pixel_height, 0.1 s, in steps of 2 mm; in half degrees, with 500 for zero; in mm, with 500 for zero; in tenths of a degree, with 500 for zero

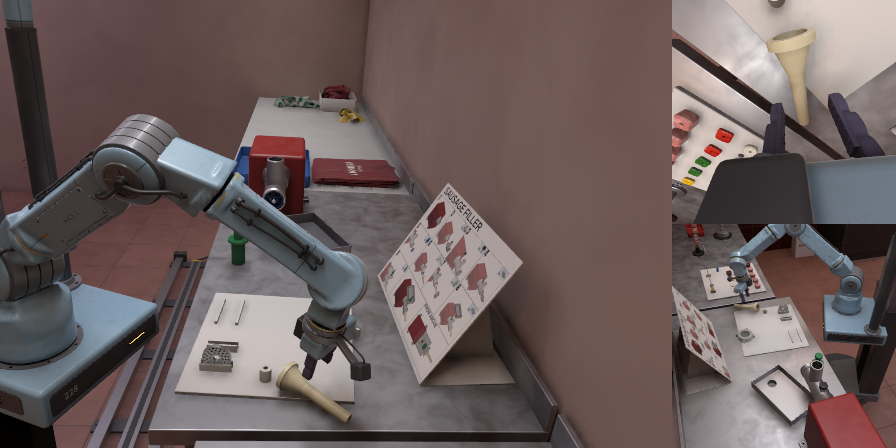R -3 577 721, -18 98 13, 56 -1 83, 44. Base. Camera 1487, 3 39 92, 100 -7 0

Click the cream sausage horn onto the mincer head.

R309377448498498499500 B500500500
